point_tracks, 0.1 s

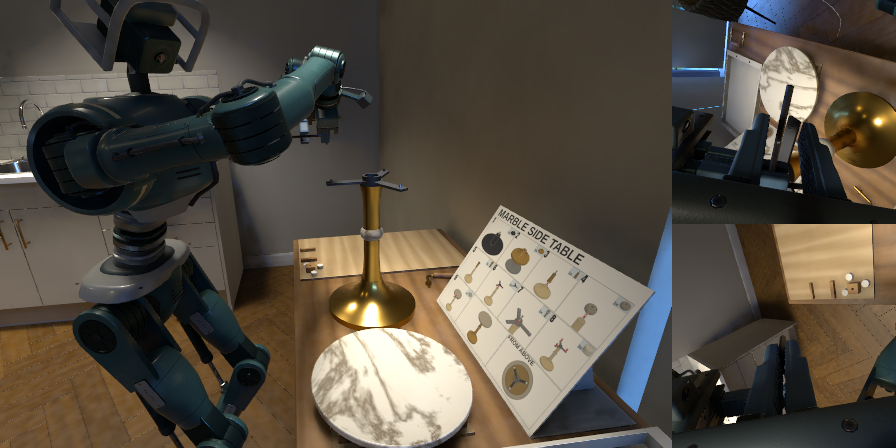R -27 -213 897, -4 44 90, 11 90 -43, 5. L -76 -217 895, 10 90 -42, -3 42 91, 26. Base. Camera 559, -4 -94 -35
0: (324.4, 98.5, 0.789)
1: (323.3, 131.1, 0.902)
2: (324.3, 139.1, 0.892)
10: (300.3, 95.7, 0.945)
11: (303.8, 139.3, 0.916)
12: (303.0, 127.2, 0.874)
base: (0.000, 0.000, 0.000)

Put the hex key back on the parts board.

0: (324.6, 98.5, 0.789)
1: (323.5, 131.9, 0.901)
2: (324.3, 138.4, 0.893)
10: (300.5, 96.7, 0.944)
11: (303.7, 137.1, 0.903)
12: (303.4, 131.8, 0.885)
